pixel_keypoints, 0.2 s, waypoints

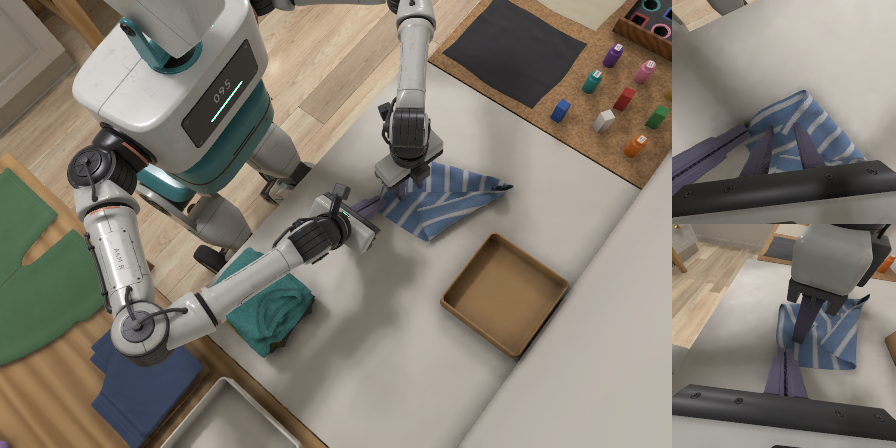R 87 -43 1129, 51 -29 81, 77 57 -28, 2. L 155 -76 1138, 13 33 94, 81 -59 9, 37. Base. Camera 1065, -10 -35 -93

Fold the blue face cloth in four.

R512493502535464503545476501 L572408503581435502564454503 B500500500
